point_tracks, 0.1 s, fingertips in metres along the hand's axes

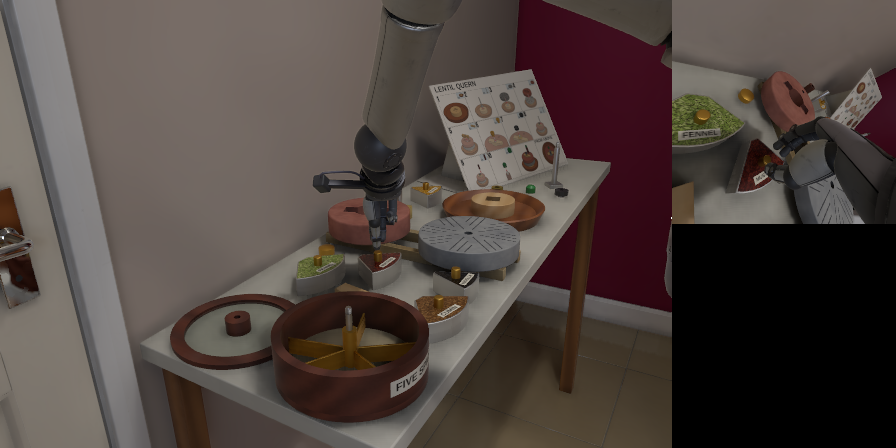R 67 24 897, 5 93 36, 12 -36 92, 18, tips 13 24 104, 20 55 105, 5 55 105, -8 34 56. Base. Camera 418, -5 -93 -36
0: (374.6, 165.7, 0.853)
1: (375.6, 242.4, 0.879)
2: (376.8, 233.2, 0.914)
3 thumb: (0.013, 0.024, 0.104)
4 index: (0.020, 0.055, 0.105)
5 middle: (0.005, 0.055, 0.105)
6 ring: (-0.008, 0.034, 0.056)
base: (0.000, 0.000, 0.000)

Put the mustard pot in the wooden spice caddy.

0: (374.9, 173.2, 0.858)
1: (375.9, 249.4, 0.883)
2: (377.1, 239.9, 0.919)
5 middle: (0.005, 0.056, 0.105)
